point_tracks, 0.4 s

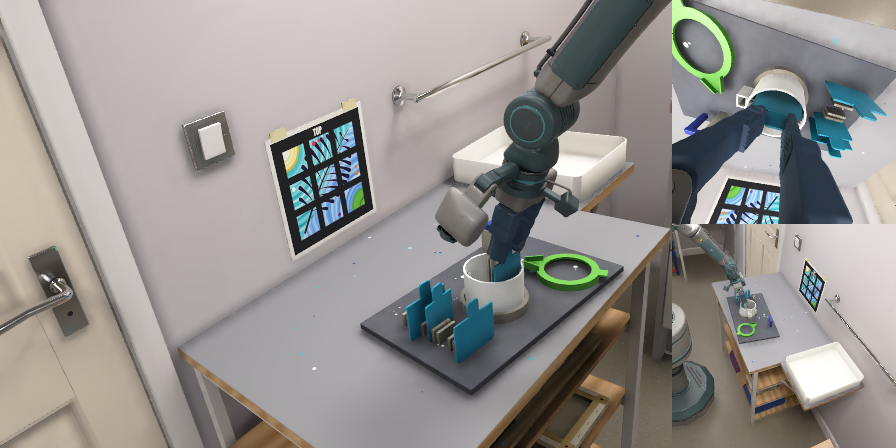R 263 44 920, -4 76 65, -78 38 -50, 23. Camera 619, -17 -88 -44
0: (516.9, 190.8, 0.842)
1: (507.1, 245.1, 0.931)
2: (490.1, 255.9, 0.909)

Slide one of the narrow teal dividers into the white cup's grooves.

0: (517.7, 209.2, 0.855)
1: (503.4, 263.9, 0.938)
2: (495.6, 269.1, 0.928)
